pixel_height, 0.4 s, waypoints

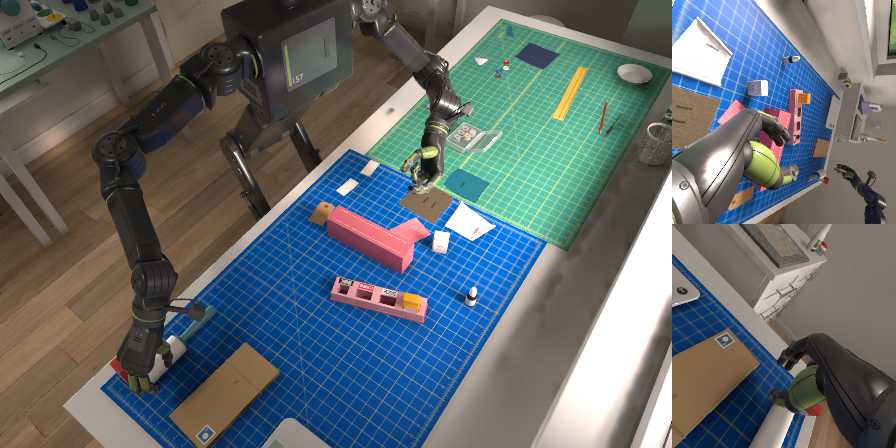R -404 988 432, 0 100 1, -40 1 -92, 37, tips 15 21 125, 24 72 125, 6 72 125, -10 40 66, -22 39 60. L 136 912 887, -78 -1 -63, -41 -76 51, 37, tips 15 -21 124, 24 -72 125, 6 -72 125, -10 -40 66, -22 -39 60. Base. Camera 1102, -4 77 63, 100 5 0

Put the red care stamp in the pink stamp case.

R158372114500500500500t500500500i500500500m500500500r500501499l500500500 L408176191500500500501t500500500i500500500m500500500r500500500l500500500 B516507470
